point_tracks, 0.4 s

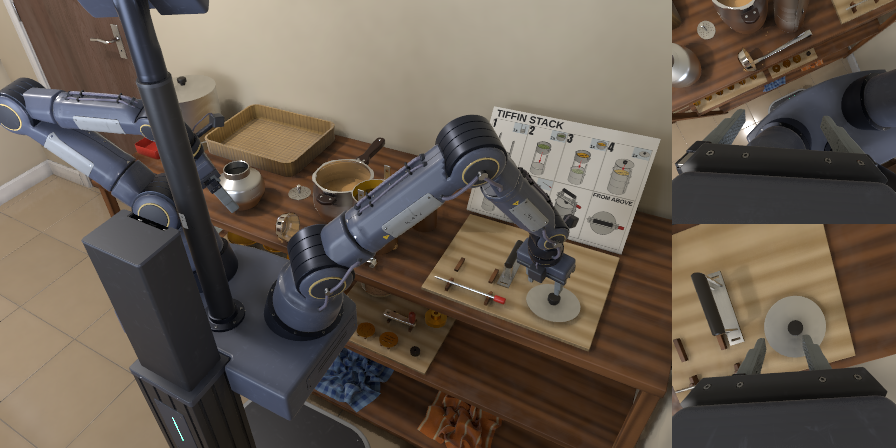R 476 134 1249, 29 57 77, 72 40 -57, 52. L -248 -69 1202, 40 59 71, 47 53 -70, 110. Base. Camera 1012, -7 -77 -63
0: (544.7, 253.8, 1.156)
1: (529.6, 274.4, 1.269)
2: (559.4, 289.3, 1.228)
10: (189.9, 154.4, 1.117)
11: (232.0, 206.3, 1.157)
12: (212.5, 177.3, 1.248)
base: (0.000, 0.000, 0.000)

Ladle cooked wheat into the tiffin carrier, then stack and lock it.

0: (553.2, 260.7, 1.152)
1: (538.3, 280.9, 1.265)
2: (568.1, 296.2, 1.222)
10: (190.0, 154.4, 1.117)
11: (232.1, 206.3, 1.156)
12: (212.5, 177.4, 1.248)
